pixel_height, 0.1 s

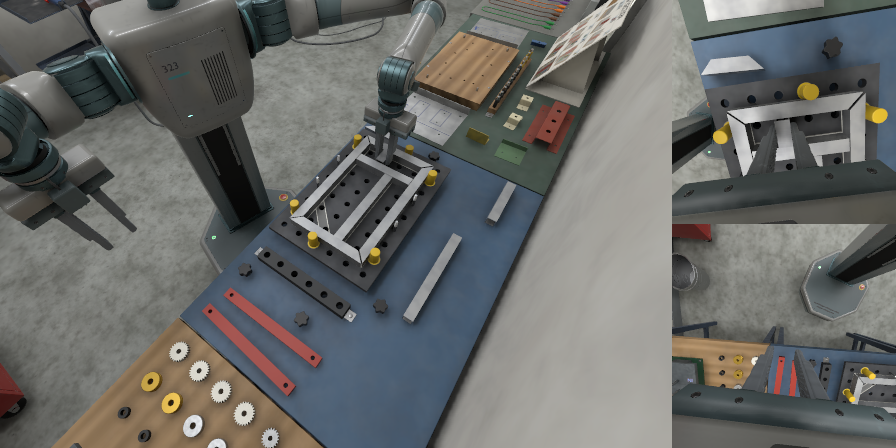R -417 498 297, 0 100 0, 63 0 77, 38. L 127 690 664, 0 100 0, 81 0 -58, 24. Base. Camera 755, -2 85 53, 100 2 0

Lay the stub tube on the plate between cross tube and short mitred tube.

R116233257 L382158059500500500489 B500500500
